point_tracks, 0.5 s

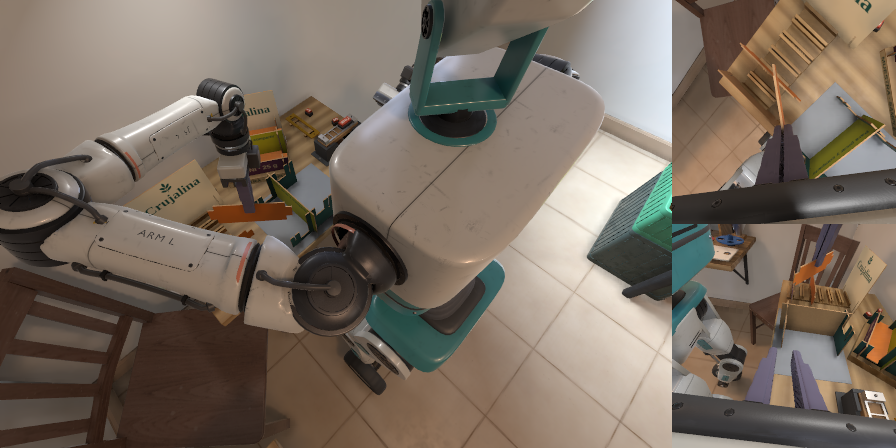R 83 -195 812, -56 79 24, -70 -61 38, 22. L -204 -42 710, -3 65 76, -11 -76 65, 2. Base. Camera 772, -4 -49 -87
0: (393.1, 111.1, 0.783)
1: (371.8, 154.5, 0.804)
2: (360.3, 146.3, 0.820)
10: (237.5, 164.5, 0.619)
11: (248.8, 201.8, 0.717)
12: (248.1, 208.6, 0.703)
base: (0.000, 0.000, 0.000)

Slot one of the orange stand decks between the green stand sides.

0: (393.1, 111.2, 0.783)
1: (371.8, 154.6, 0.804)
2: (360.2, 146.4, 0.820)
10: (280.4, 132.1, 0.659)
11: (280.4, 175.0, 0.747)
12: (275.8, 178.8, 0.733)
